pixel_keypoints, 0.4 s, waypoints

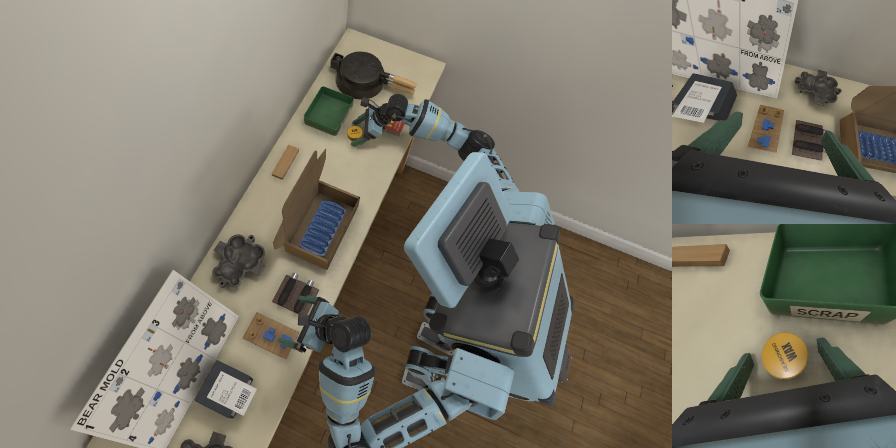R 74 -344 1682, -65 27 71, 7 -90 42, 88. L -111 251 1162, -69 1 72, 41 -82 40, 110. Base. Camera 1399, 4 -42 -91

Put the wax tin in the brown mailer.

R541342500518375505519352495 L488652500 B500500500
